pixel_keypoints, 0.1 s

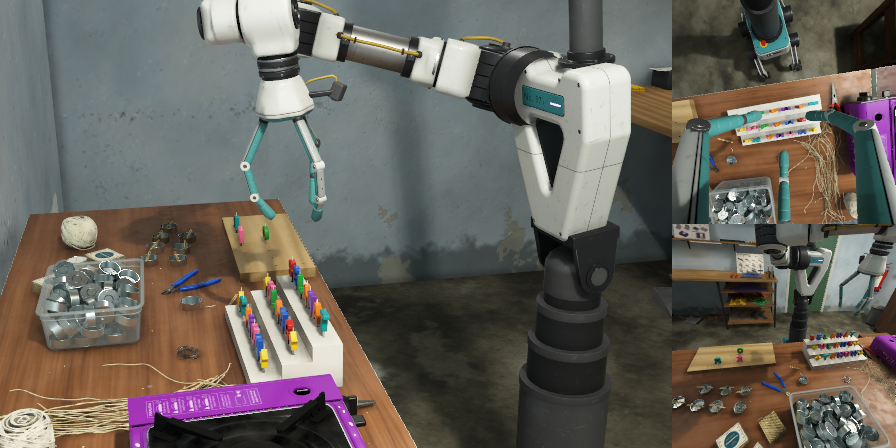R -55 -24 1336, 13 93 34, -43 36 -83, 76, tips 0 -45 199, 38 22 199, -38 22 199. Base. Camera 647, 0 -95 -31

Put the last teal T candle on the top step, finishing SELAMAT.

R469337498497433500468468498t500500500i500500500m500500500
